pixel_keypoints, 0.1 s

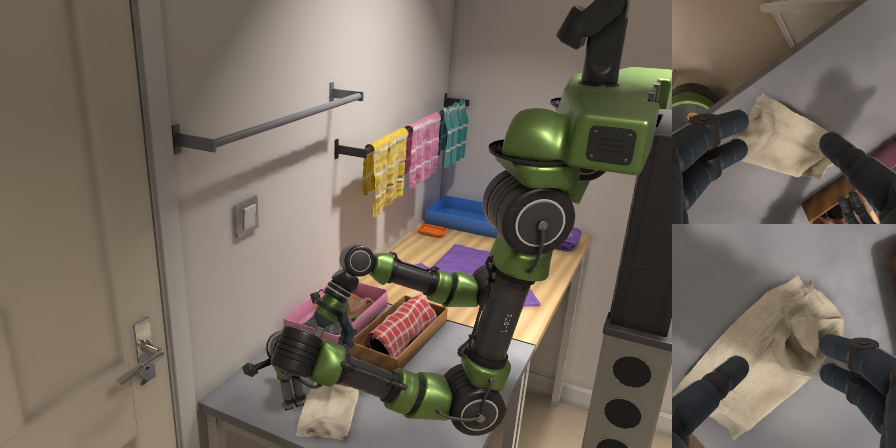R -12 306 1509, -2 92 38, 77 -22 59, 50, tips 0 -34 145, 12 33 146, -12 33 146. L -103 338 1298, -3 72 69, -37 -65 66, 50, tips 0 34 145, 12 -33 147, -12 -33 147. Base. Camera 951, 1 -93 -37

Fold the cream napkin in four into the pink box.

R495628488483703484504683493t500500500i500500500m500500500 L448692500444719502456765498t500500500i500500500m500500500 B500500500
